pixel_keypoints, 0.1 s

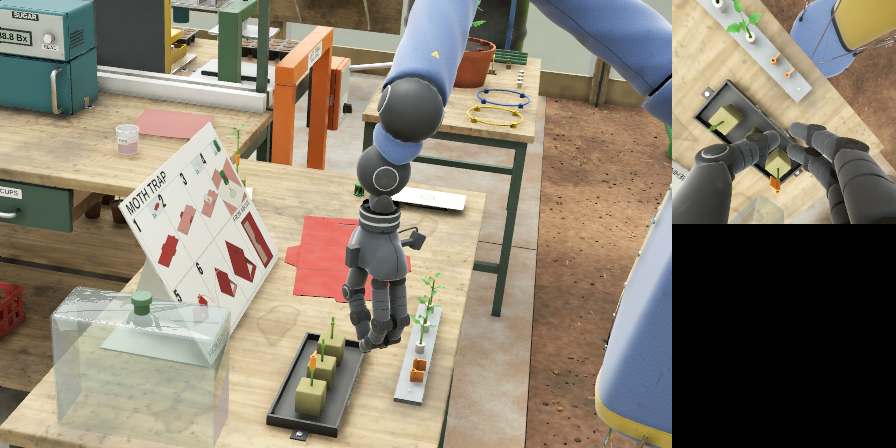R 51 166 1463, -6 92 39, 50 36 -79, 10, tips 0 -17 176, 15 15 177, -15 15 178. Base. Camera 879, 7 -91 -42

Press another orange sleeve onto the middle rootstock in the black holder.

R556553507547650510552666505t500499501i500502501m500502501 B500500500
